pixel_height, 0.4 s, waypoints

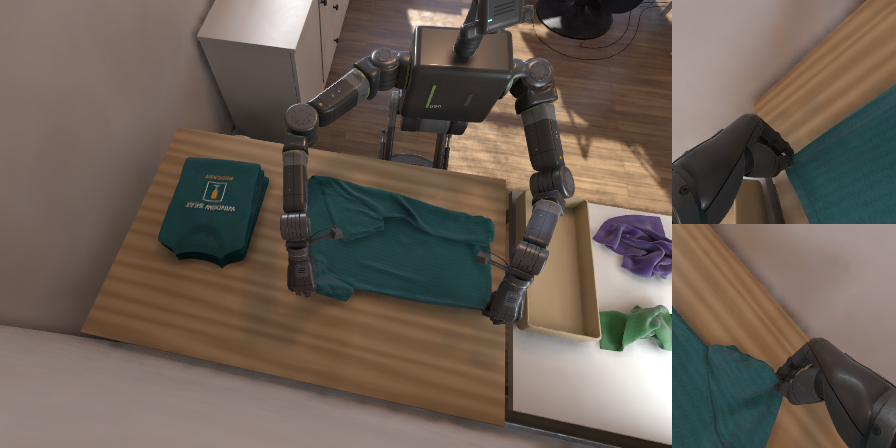R -85 989 240, 0 100 0, 9 0 -100, 0, tips 14 38 125, 22 50 126, 6 50 126, -13 47 122, -28 49 109. L 426 1013 169, 0 100 0, 26 0 97, 0, tips 15 -41 125, 21 -53 127, 2 -50 127, -12 -47 122, -28 -49 110. Base. Camera 1070, -1 92 40, 100 1 0

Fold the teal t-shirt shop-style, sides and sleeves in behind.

R310281096500503500500t505538480i496477488m498487493r500500500l500500500 L488308064500500500500t506460479i498523489m504514492r500500500l500500500 B500500500
